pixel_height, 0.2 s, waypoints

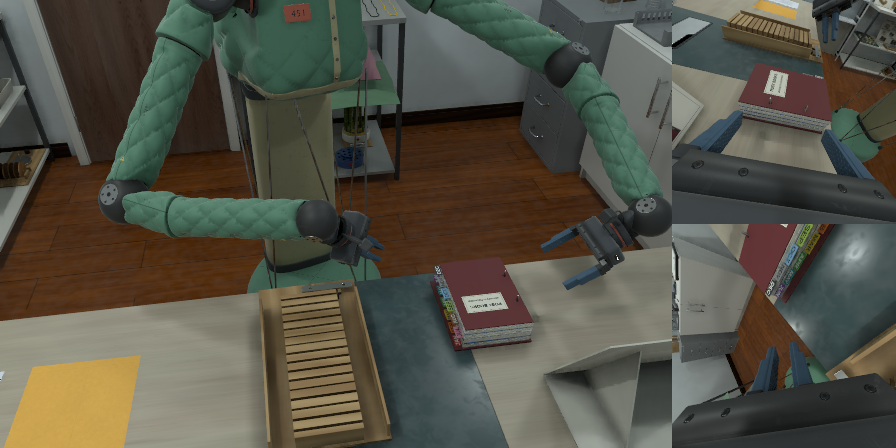R 63 892 1030, 61 72 34, -32 61 -72, 17. L 454 885 964, -84 54 -10, -12 0 99, 110. Base. Camera 1012, -2 62 79, 100 3 0

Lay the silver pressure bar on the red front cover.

R369251121489488510500 L557264127 B500500500
